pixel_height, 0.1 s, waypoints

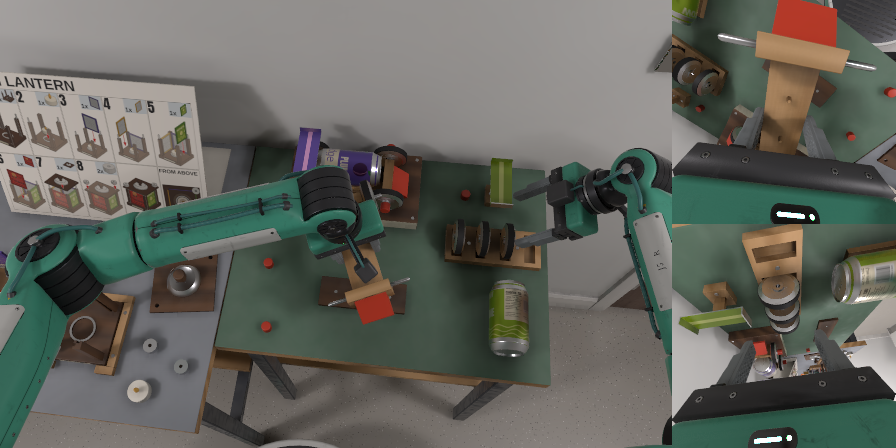R 281 914 427, -63 78 6, -9 0 -100, 78. L -4 890 363, 18 98 5, -95 19 -25, 51. Camera 1046, -4 91 42, 100 4 0

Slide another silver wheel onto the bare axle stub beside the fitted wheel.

R520230084500503501500 L356250156500499500490
